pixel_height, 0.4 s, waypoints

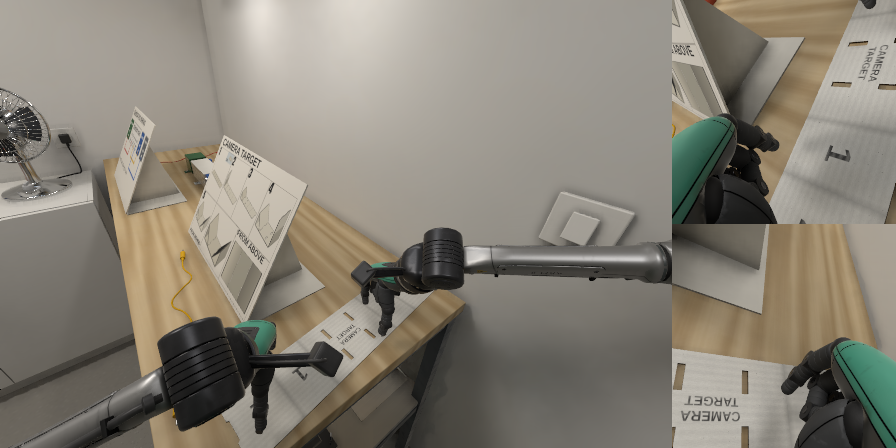R 85 413 369, -7 100 -5, -30 3 95, 42, tips 15 6 125, 15 83 125, 6 43 74, -10 40 66, -22 39 60. L -91 413 237, 2 100 0, 8 0 -100, 72, tips 15 12 123, 15 -106 124, 6 -44 75, -10 -40 66, -22 -39 59. Base. Camera 455, 2 51 86, 100 -3 0

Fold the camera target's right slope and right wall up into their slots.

R376310039500490501493t500507500i500494500m501500500r500500500l501500499 L274384029500505499499t500500500i501500500m500500500r500499500l500500500
